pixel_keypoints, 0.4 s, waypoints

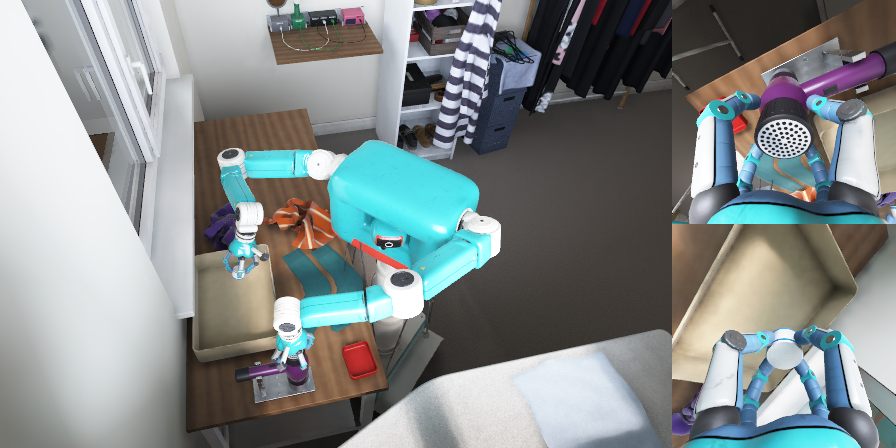R -309 147 1457, -25 83 51, -96 -12 -27, 33, tips 0 -23 123, 23 0 122, 0 24 122, -23 0 122. L -116 363 1277, 1 66 75, -84 41 -35, 67, tips 0 40 123, 41 0 123, 0 -40 123, -40 0 123. Base. Camera 1382, 0 -67 -74

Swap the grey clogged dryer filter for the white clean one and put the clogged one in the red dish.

R408522500409568499397566501t500512495i483496492m500481491r517496492 L454660501442683521473699480t500500500i500500500m500499500r500500500 B500500500
